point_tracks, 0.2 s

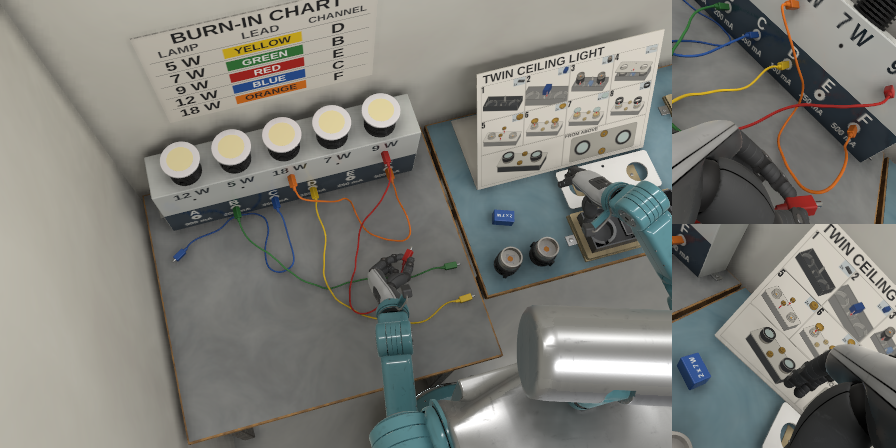R 500 -36 1392, 3 42 91, -27 -87 42, 96, tips 15 -12 123, 21 106 124, 4 106 125. L 148 78 1442, 61 -52 59, 78 28 -56, 2, tips 16 -35 123, 16 -59 124, 7 -45 63. Base. Camera 1445, -1 -36 -93
0: (593.5, 177.5, 1.283)
1: (586.6, 229.8, 1.368)
2: (563.5, 182.0, 1.416)
3: (0.015, -0.012, 0.123)
4: (0.021, 0.106, 0.124)
5: (0.004, 0.106, 0.125)
10: (371.2, 291.3, 1.371)
11: (407.8, 260.6, 1.436)
12: (399.2, 257.4, 1.448)
13: (0.016, -0.035, 0.123)
14: (0.016, -0.059, 0.124)
15: (0.007, -0.045, 0.063)
base: (0.000, 0.000, 0.000)

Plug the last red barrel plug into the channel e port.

0: (593.4, 177.6, 1.284)
1: (586.6, 229.9, 1.368)
2: (563.4, 182.1, 1.416)
10: (364.0, 282.7, 1.379)
11: (395.7, 247.9, 1.447)
12: (387.9, 246.6, 1.458)
13: (0.017, -0.048, 0.119)
14: (0.018, -0.047, 0.120)
